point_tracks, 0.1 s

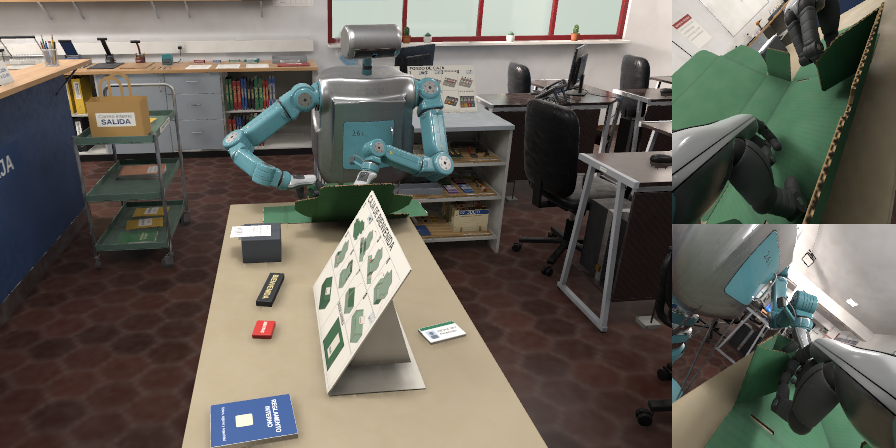R -63 -85 1956, 47 73 49, 86 -50 -8, 0, tips 18 39 104, 21 51 106, 7 45 65. L 82 -51 1962, 0 92 39, 39 -36 85, 28, tips 16 -17 106, 16 -77 108, 6 -43 74. Base. Camera 715, 0 -92 -39
0: (300.3, 172.7, 1.898)
1: (314.9, 200.5, 1.957)
2: (319.8, 197.6, 1.956)
3: (0.018, 0.039, 0.104)
4: (0.021, 0.051, 0.106)
5: (0.007, 0.045, 0.065)
10: (358.6, 176.6, 1.915)
11: (360.4, 206.5, 1.982)
12: (355.6, 211.0, 1.941)
13: (0.016, -0.017, 0.106)
14: (0.016, -0.077, 0.108)
15: (0.006, -0.043, 0.074)
base: (0.000, 0.000, 0.000)

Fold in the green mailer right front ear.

0: (308.0, 174.0, 1.913)
1: (320.5, 200.5, 1.983)
2: (325.3, 197.7, 1.982)
3: (0.020, 0.055, 0.095)
4: (0.023, 0.037, 0.096)
5: (0.007, 0.045, 0.064)
10: (358.5, 179.7, 1.916)
11: (361.1, 208.7, 1.988)
12: (355.8, 214.2, 1.944)
13: (0.017, -0.017, 0.106)
14: (0.015, -0.087, 0.112)
base: (0.000, 0.000, 0.001)
